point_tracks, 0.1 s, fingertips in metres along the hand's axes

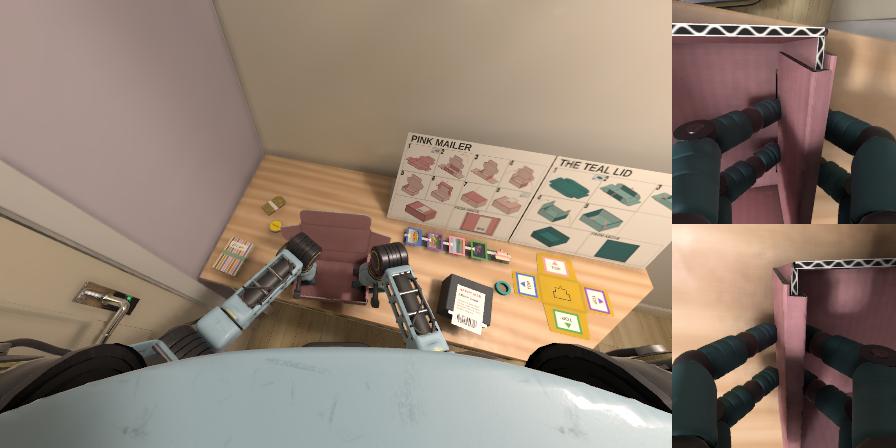R 93 183 750, -12 48 87, -99 -16 -5, 5, tips 18 -11 128, 19 11 127, -19 11 128, -19 -10 128. L -114 168 774, -17 48 86, -98 -17 -11, 4, tips 19 12 129, 19 -8 128, -19 -8 128, -19 12 129. Base. Head 0 60. Camera 776, 0 -50 -87
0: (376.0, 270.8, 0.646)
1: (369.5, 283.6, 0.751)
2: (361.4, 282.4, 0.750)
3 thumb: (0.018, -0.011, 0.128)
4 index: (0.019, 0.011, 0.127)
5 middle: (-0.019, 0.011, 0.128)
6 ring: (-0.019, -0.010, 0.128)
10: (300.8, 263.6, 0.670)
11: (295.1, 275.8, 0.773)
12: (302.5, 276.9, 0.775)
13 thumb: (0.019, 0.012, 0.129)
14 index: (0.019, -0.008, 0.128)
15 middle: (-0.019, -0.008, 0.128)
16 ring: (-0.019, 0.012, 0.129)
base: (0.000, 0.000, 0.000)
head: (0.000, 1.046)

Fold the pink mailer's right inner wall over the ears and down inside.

0: (370.1, 270.3, 0.650)
1: (369.2, 283.7, 0.753)
2: (362.7, 283.0, 0.755)
3 thumb: (0.018, -0.012, 0.128)
4 index: (0.019, -0.002, 0.120)
5 middle: (-0.019, -0.004, 0.120)
6 ring: (-0.019, -0.007, 0.127)
10: (300.1, 265.3, 0.678)
11: (294.9, 277.5, 0.780)
12: (301.1, 278.4, 0.782)
13 thumb: (0.019, 0.003, 0.125)
14 index: (0.019, 0.006, 0.122)
15 middle: (-0.019, 0.006, 0.122)
16 ring: (-0.019, -0.004, 0.122)
